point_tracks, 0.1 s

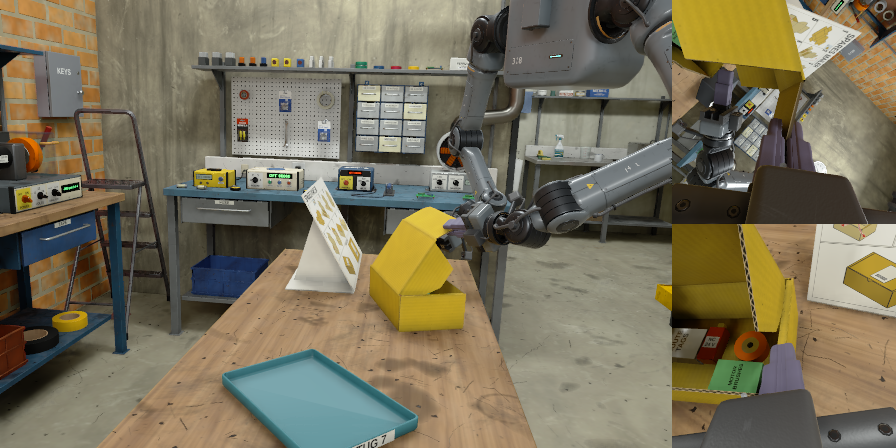R 221 91 1481, -80 55 -24, -40 -19 90, 0. L 264 8 1233, -52 -1 85, -49 -81 -31, 6. Base. Camera 482, 3 -98 -20
0: (448.5, 231.9, 1.510)
1: (417.5, 257.1, 1.472)
2: (413.7, 255.3, 1.490)
10: (491.5, 227.3, 1.131)
11: (448.5, 221.6, 1.229)
12: (453.5, 231.0, 1.237)
base: (0.000, 0.000, 0.000)

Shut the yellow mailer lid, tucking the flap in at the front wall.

0: (448.9, 233.2, 1.511)
1: (418.3, 259.0, 1.474)
2: (414.3, 257.1, 1.492)
10: (497.7, 242.1, 1.141)
11: (455.8, 231.1, 1.239)
12: (457.4, 239.3, 1.245)
